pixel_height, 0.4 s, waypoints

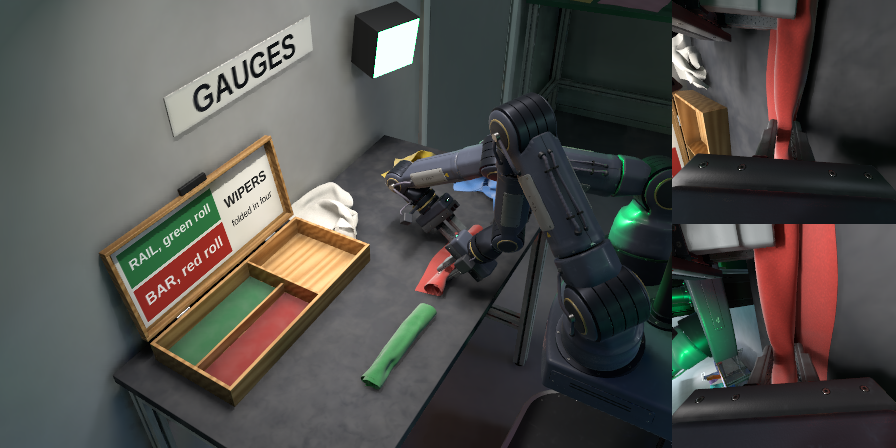R 255 1038 1232, 66 61 -44, -50 79 35, 28. L 197 1038 1120, -51 79 35, 65 62 -45, 18. Base. Camera 1068, -4 62 79, 100 7 0

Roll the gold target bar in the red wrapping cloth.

R466240030500500500479 L448271031500499500490 B500500500
